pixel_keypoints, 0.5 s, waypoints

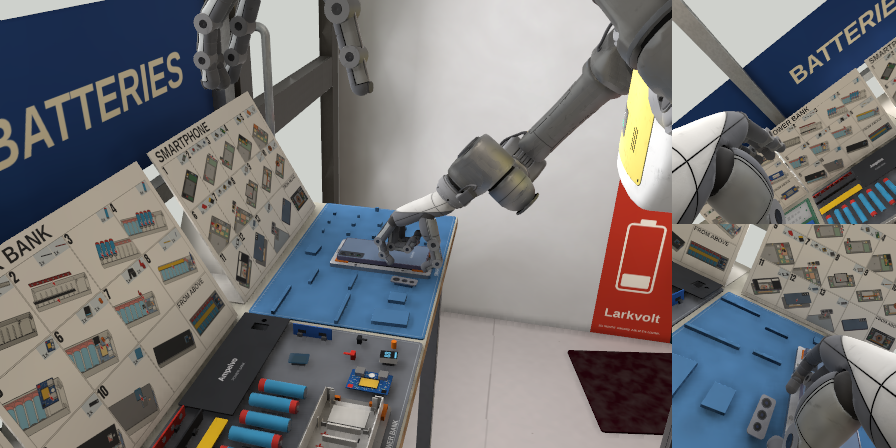R 129 77 1161, -7 96 28, -92 -17 35, 31, tips 14 18 123, 16 83 124, 6 47 80, -11 44 72. L -36 -127 539, 1 90 43, 96 11 -25, 104, tips 9 10 133, 25 -112 135, 6 -113 135, -11 -113 131. Base. Camera 1464, -1 -90 -43

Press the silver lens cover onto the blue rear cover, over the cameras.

R574474495583574495553565496t501500500i500499500m500500500r500500500 L450095501 B500500500
